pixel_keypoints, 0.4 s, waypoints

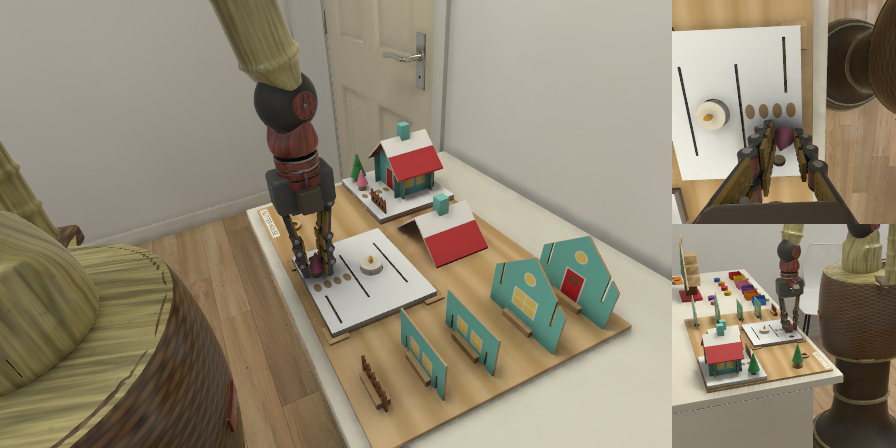R -36 67 664, 11 82 56, -92 30 -26, 23. Camera 475, -11 -82 -57

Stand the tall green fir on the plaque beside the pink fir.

R468468499498547505458567494
